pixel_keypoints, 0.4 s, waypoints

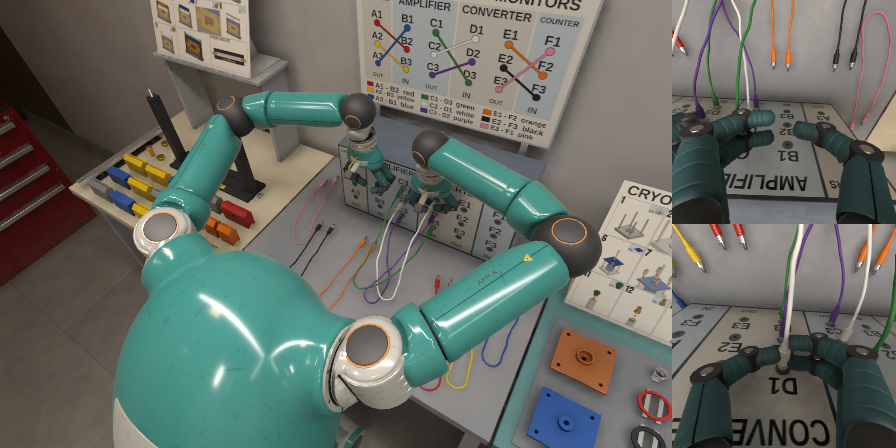R 233 -37 978, 21 47 86, -89 -27 37, 4, tips 0 -11 128, 12 10 130, -12 10 130. L 84 -91 998, 17 58 80, -83 -36 43, 18, tips 0 18 130, 12 -17 131, -12 -17 131. Base. Camera 868, -10 -67 -74

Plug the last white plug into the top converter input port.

R596431508599473509592470506t500512493i500491495m500490495 L527392501527441499538446502t500501500i500500500m500500500 B500500500
